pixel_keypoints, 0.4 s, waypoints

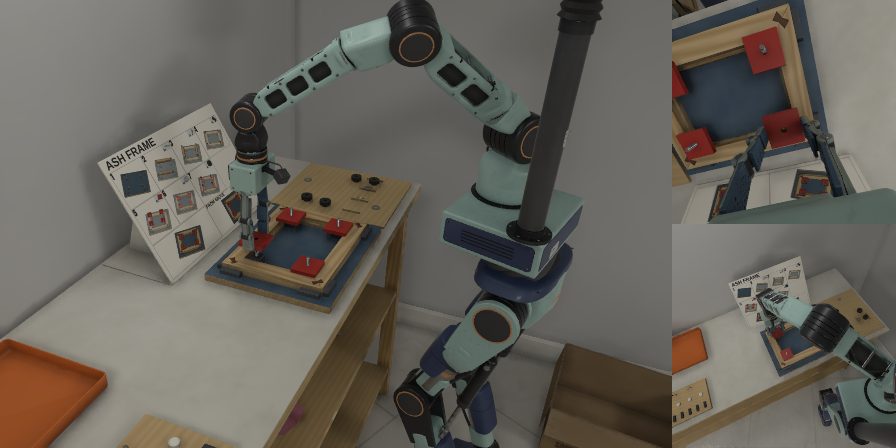R -178 22 1313, -3 86 51, -36 46 -81, 57. Base. Camera 772, 4 -86 -50

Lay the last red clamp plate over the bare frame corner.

R418442500427504497412525503 B500500500
